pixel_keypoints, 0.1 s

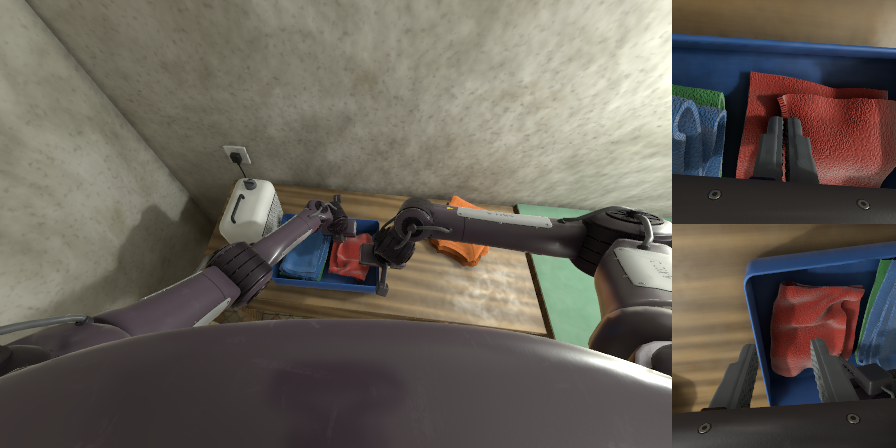R 109 113 722, -7 33 94, -99 -13 -3, 42. L 26 48 923, 16 35 92, 98 4 -19, 2. Base. Head 0 60. Camera 855, 0 -50 -87

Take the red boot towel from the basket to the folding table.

R547544500 L500501498511518497500518500 B500500500 E500500
